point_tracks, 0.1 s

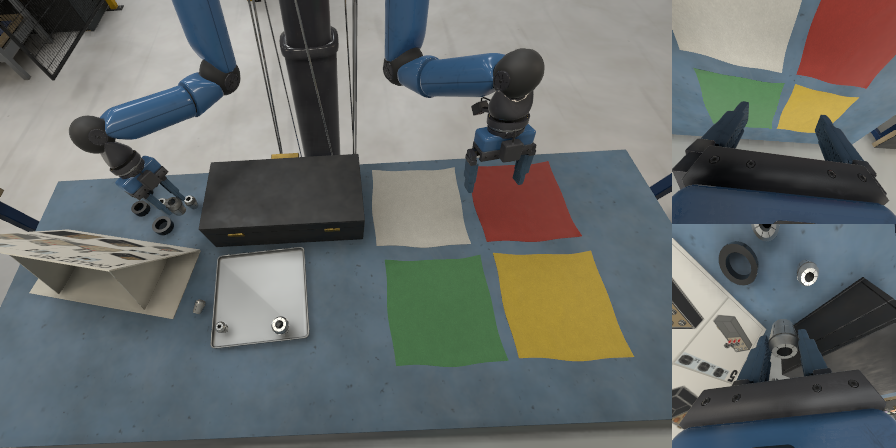R -427 -54 794, 33 58 74, 51 -77 38, 40. L 344 -94 664, 18 71 69, 98 -16 -9, 94. Base. Camera 788, -4 -46 -89
0: (133.3, 169.4, 0.705)
1: (163.0, 210.9, 0.783)
2: (179.3, 193.7, 0.806)
10: (504.0, 129.4, 0.582)
11: (519.9, 175.4, 0.659)
12: (466.1, 184.3, 0.669)
base: (0.000, 0.000, 0.000)

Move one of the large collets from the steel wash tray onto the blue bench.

0: (141.8, 178.2, 0.742)
1: (170.4, 215.6, 0.821)
2: (183.3, 201.8, 0.840)
10: (504.1, 129.6, 0.582)
11: (520.0, 175.6, 0.659)
12: (466.2, 184.5, 0.669)
